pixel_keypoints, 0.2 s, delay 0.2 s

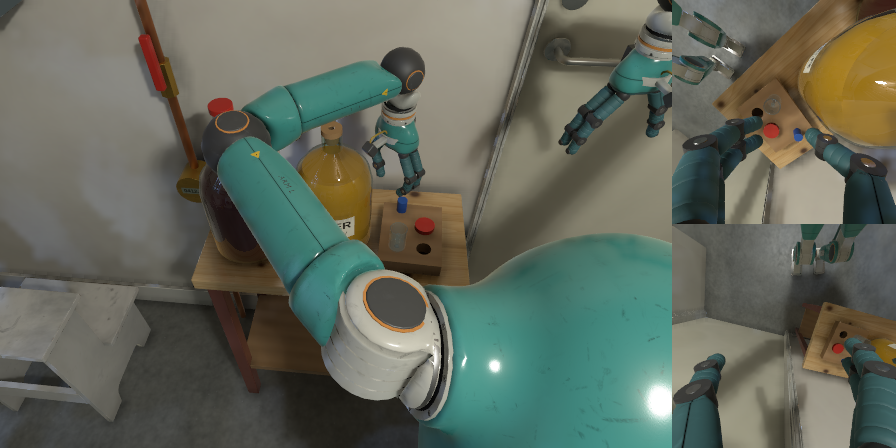R 448 -144 764, 2 66 75, -98 16 -11, 126, tips 0 -75 146, 12 74 147, -12 74 147. L 112 -90 928, 2 66 75, -66 -55 51, 46, tips 0 32 146, 12 -31 147, -12 -31 147. Base. Camera 867, -2 -66 -75

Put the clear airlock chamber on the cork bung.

R808266500 L567415558551467550572492555t500500500i500499500m500499500 B500500500
